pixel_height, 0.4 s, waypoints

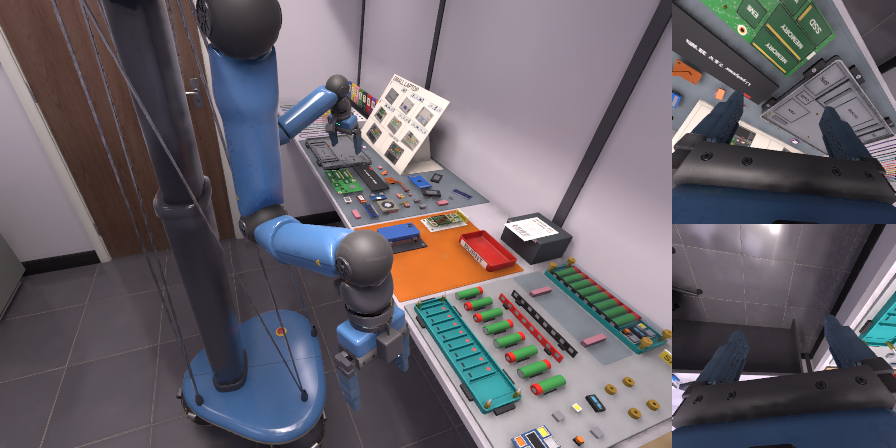R 81 514 293, 16 97 -20, 79 0 62, 94. L 52 492 1160, 17 96 24, -80 0 60, 94. Base. Camera 602, 2 59 81, 100 -3 0

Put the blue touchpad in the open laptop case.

R376377088500500500500 L345145109500500500500 B540472507
